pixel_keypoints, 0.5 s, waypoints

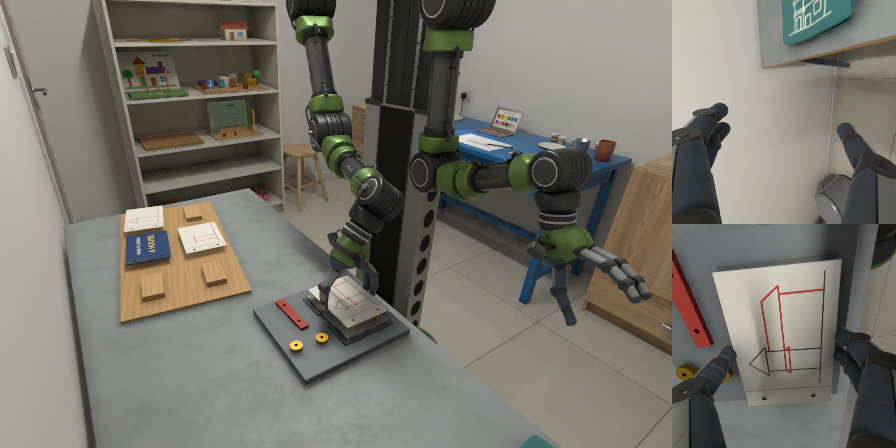R 25 162 894, -3 88 47, 83 -24 50, 106, tips 0 -62 146, 12 61 147, -12 61 147. L 434 134 663, 30 87 -40, -25 47 85, 120, tips 0 69 146, 12 -68 147, -12 -68 147. Base. Camera 611, 2 -89 -46

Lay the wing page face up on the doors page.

R513540502488621507530598498t500509501i500493501m500492501 L723524500730637500798599500t500500500i500500500m500500500 B500499500
